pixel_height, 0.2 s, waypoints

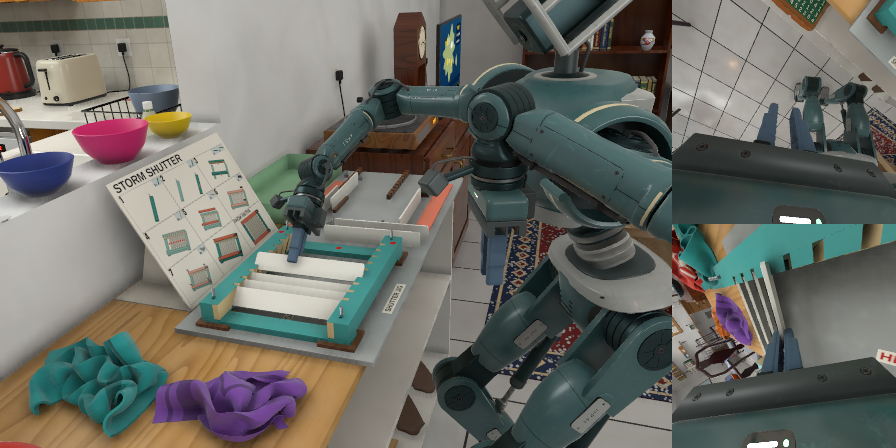R -117 538 1103, -24 70 -67, 24 71 66, 4. L 185 363 678, 0 100 0, 0 0 100, 18. Base. Camera 616, -2 39 92, 100 5 0

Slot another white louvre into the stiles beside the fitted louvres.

R292263067500500500496 L491270253 B500500500
